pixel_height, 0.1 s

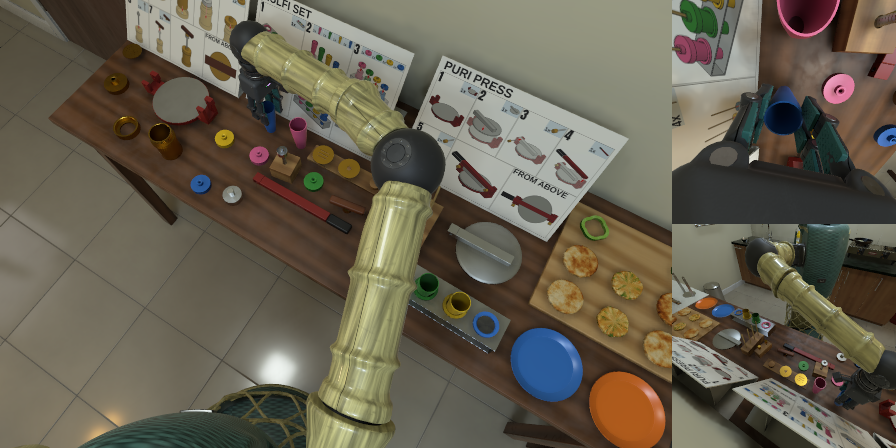R -192 956 713, -1 100 0, -63 0 -78, 40. Base. Camera 1043, -1 93 38, 100 1 0

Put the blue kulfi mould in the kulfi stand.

R266108092500500500496 B500500500
